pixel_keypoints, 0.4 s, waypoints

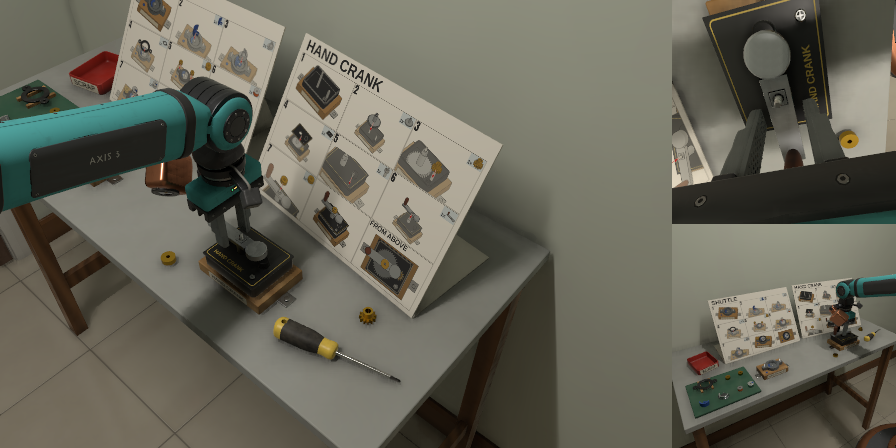R -164 11 1008, 0 71 70, -66 53 -53, 35. Base. Camera 1602, 0 -71 -71

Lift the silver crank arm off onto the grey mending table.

R386416493401499484392508503 B500500500
